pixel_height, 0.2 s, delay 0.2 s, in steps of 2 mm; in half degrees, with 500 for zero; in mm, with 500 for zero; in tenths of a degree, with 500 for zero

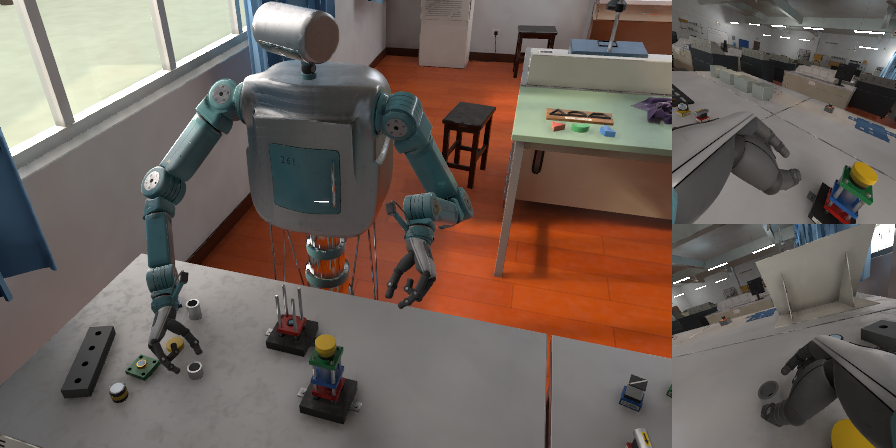R -384 934 865, 70 54 -47, -56 0 -83, 33, tips 15 13 124, 15 80 126, 6 44 74. L 102 751 851, -64 62 -46, -59 0 81, 11, tips 15 -28 124, 15 -66 125, 6 -44 74. Base. Camera 1770, -2 55 84, 100 4 0

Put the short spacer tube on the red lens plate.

R191364412500500500501t500500500i500500500m499500500 L396297510500500500501t500500500i500500500m500500500 B500500500
